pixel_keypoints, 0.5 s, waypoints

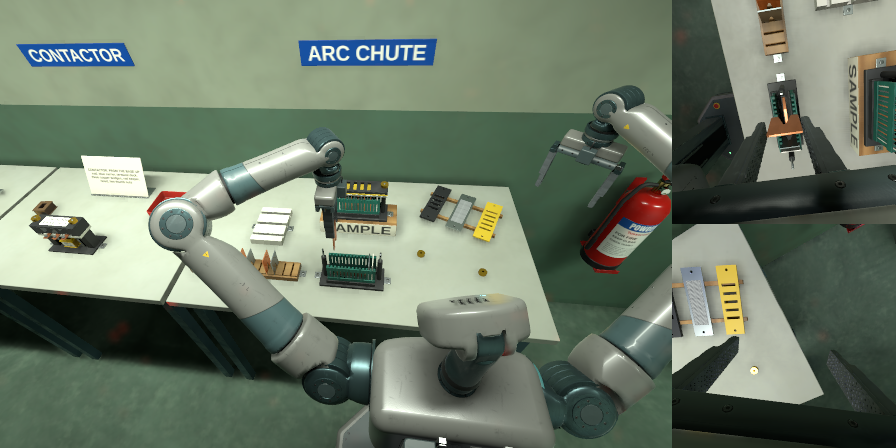R 647 -92 922, 6 68 73, 73 47 -49, 128. L -12 6 914, 5 68 73, 14 -73 67, 50. Base. Camera 923, -6 -68 -73

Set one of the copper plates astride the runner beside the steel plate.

R748397500 L527476525527509518526533527 B500500500
